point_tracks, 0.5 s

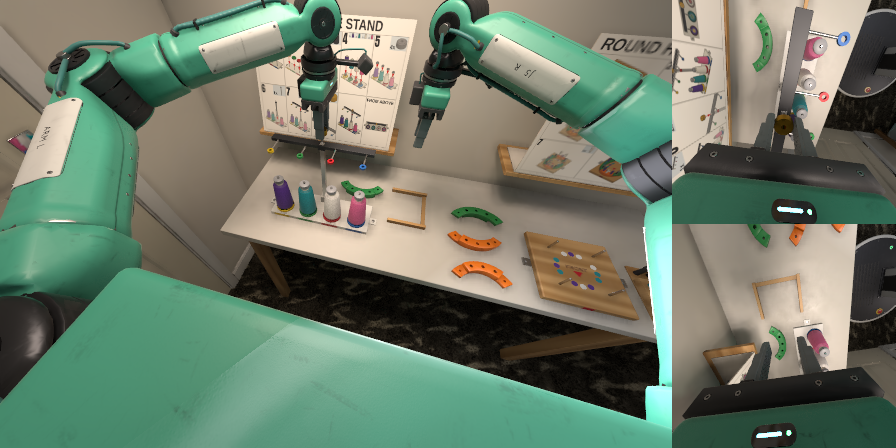R 201 -211 541, -1 59 81, -26 78 -57, 39. L -34 -231 552, -1 59 81, -27 78 -57, 27. Base. Camera 585, 0 -58 -81
0: (437.1, 81.1, 0.444)
1: (418.9, 129.2, 0.558)
2: (417.7, 142.7, 0.524)
10: (318.7, 74.2, 0.455)
11: (318.2, 134.3, 0.538)
12: (324.1, 124.0, 0.565)
base: (0.000, 0.000, 0.000)

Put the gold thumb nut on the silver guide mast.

10: (318.9, 81.3, 0.465)
11: (320.1, 136.1, 0.556)
12: (322.6, 131.7, 0.567)
